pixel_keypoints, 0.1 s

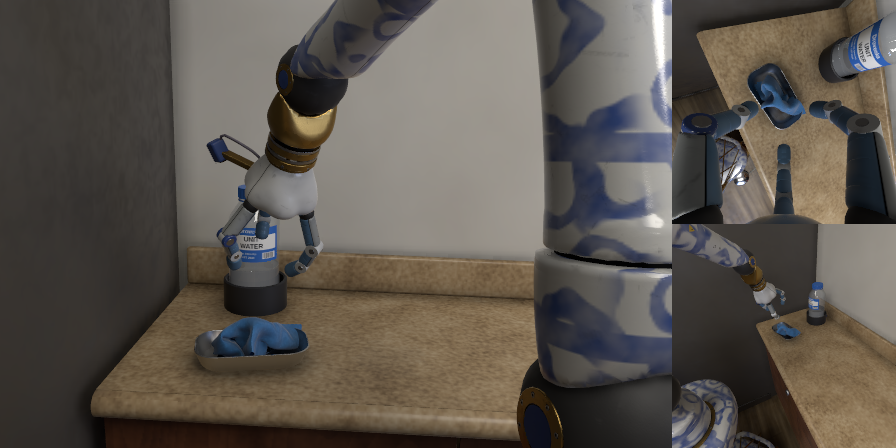R -94 36 758, -28 74 61, 76 -22 61, 66, tips 0 -41 147, 35 21 147, -36 21 147. Camera 1250, 3 -97 -24

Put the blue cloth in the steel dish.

done
